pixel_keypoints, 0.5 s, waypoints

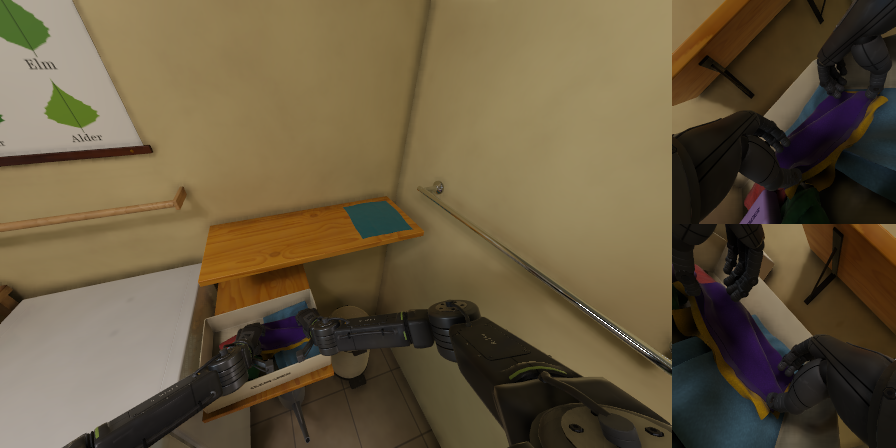R -104 343 733, -13 69 72, -56 -65 52, 32, tips 12 17 104, 18 61 105, 3 62 105, -11 62 102, -23 64 92. L -228 356 675, -1 66 75, 9 75 -66, 32, tips 12 -17 105, 18 -62 105, 4 -62 105, -10 -62 102, -23 -64 92. Base. Head -20 35. Camera 751, 0 -81 -58

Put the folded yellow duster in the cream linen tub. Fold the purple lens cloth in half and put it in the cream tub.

R469616430473658424464632439t501495500i500505500m500504500r500505500l500504500 L409643437419687427422653445t500505500i500495500m500495500r500495500l500496500 B500500500
